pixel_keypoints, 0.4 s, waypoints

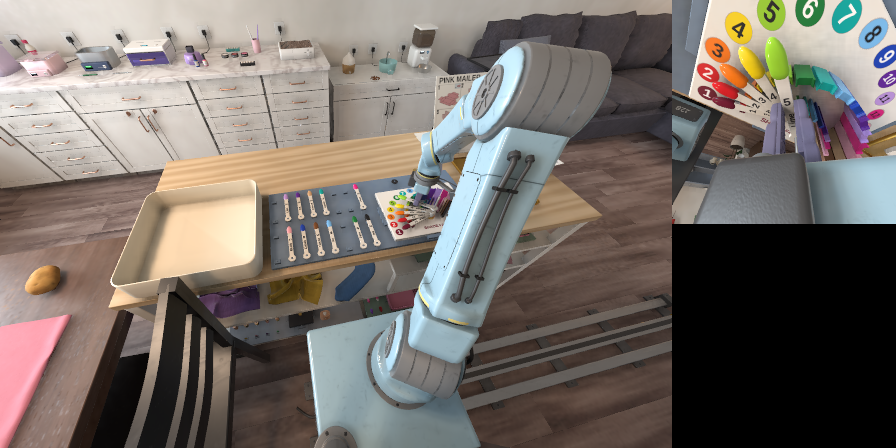R 260 -74 737, 0 63 78, 47 -69 56, 11. Camera 608, 0 -62 -78

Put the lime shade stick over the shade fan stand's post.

R590424514577472517579466509
